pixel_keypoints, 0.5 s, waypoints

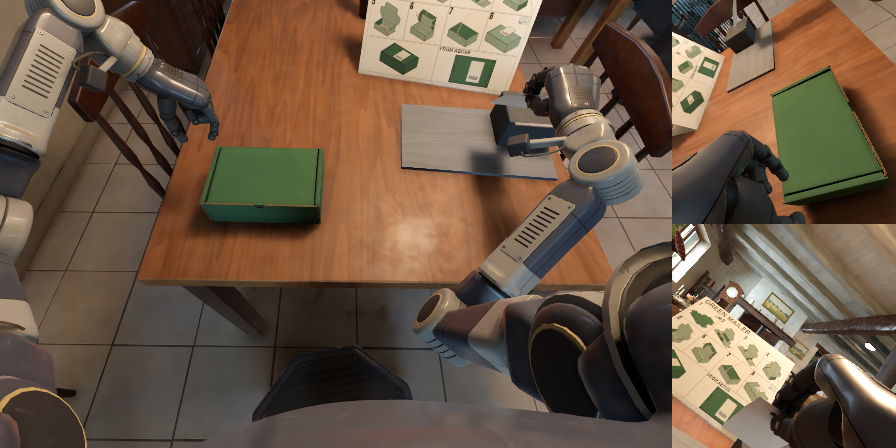R 363 -237 574, 7 -30 95, 6 -95 -30, 0, tips 15 43 124, 23 54 125, 7 53 124, -10 43 56, -22 42 51. L -266 -170 595, -12 56 82, -96 14 -23, 21, tips 15 -22 125, 15 -72 125, 6 -44 74, -10 -40 66, -21 -39 60. Base. Head -9 60. Camera 1338, 0 -49 -87

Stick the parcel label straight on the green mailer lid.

R660279473629311482631293484t501510496i499495498m499494497r500500500l500500500 L343278500352368501370365499t500500500i499500501m500500500l501500500 B500500500
